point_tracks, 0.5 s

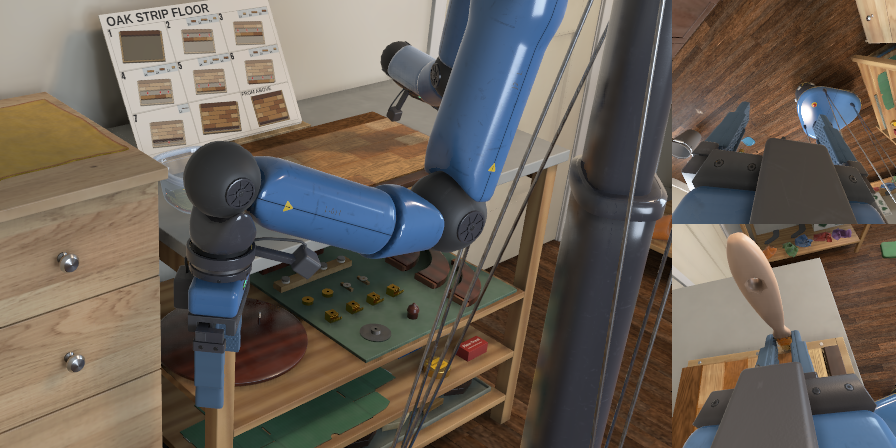R 247 -251 2109, 54 35 76, 67 38 -64, 22. L -127 155 1043, -7 89 45, 7 -44 89, 94. Base. Camera 1626, 7 -89 -45
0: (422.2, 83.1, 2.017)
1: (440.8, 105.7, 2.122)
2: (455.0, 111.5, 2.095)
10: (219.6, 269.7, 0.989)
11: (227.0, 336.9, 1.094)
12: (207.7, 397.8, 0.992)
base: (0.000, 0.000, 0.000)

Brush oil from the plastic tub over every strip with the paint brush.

0: (377.8, 89.1, 1.933)
1: (400.4, 118.3, 2.031)
2: (407.1, 121.3, 2.018)
10: (219.3, 270.4, 0.989)
11: (226.7, 337.6, 1.094)
12: (207.4, 398.6, 0.992)
